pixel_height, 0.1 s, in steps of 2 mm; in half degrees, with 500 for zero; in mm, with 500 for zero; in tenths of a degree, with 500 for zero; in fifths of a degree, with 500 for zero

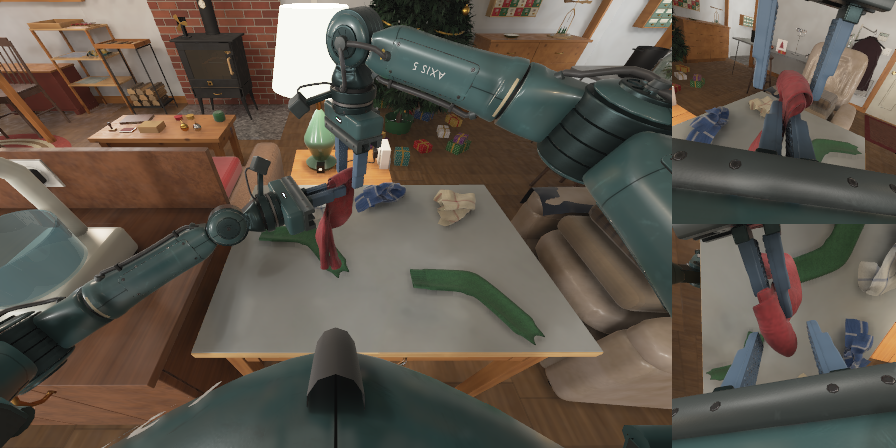R 26 266 402, 0 100 0, -47 0 88, 49. L 3 293 389, 88 1 47, 47 0 -88, 6. Base. Head 0 45. Camera 1321, 0 71 71, 100 0 0

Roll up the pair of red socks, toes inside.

R349172528500500500493 L337188514500500500499 B500500500
